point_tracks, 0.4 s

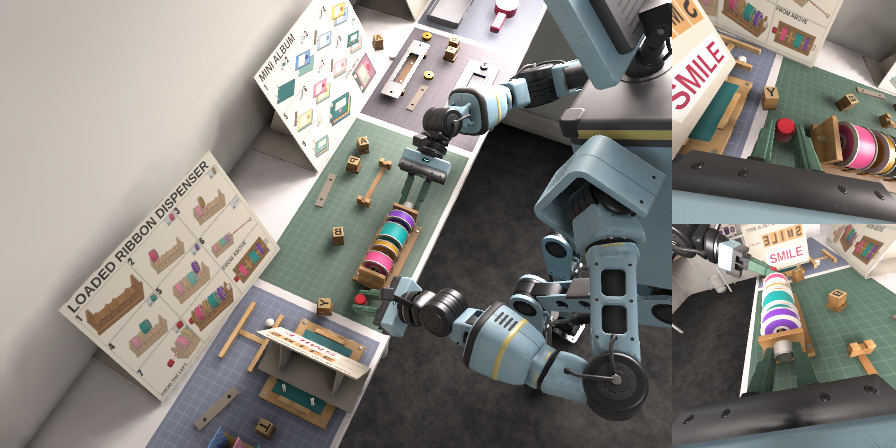R 171 -46 1444, -38 93 -4, -90 -36 25, 24. L 56 164 1305, -70 -1 71, 42 -81 41, 25. Base. Camera 1235, -1 -55 -84
0: (427.4, 156.0, 1.449)
1: (417.2, 206.8, 1.439)
2: (399.5, 200.1, 1.450)
10: (406.2, 306.6, 1.219)
11: (365.6, 291.7, 1.314)
12: (357.0, 309.8, 1.295)
base: (0.000, 0.000, 0.000)

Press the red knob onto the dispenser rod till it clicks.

0: (427.4, 156.0, 1.449)
1: (412.4, 205.0, 1.442)
2: (404.3, 201.9, 1.447)
10: (406.9, 317.1, 1.249)
11: (363.4, 304.2, 1.335)
12: (359.0, 311.5, 1.325)
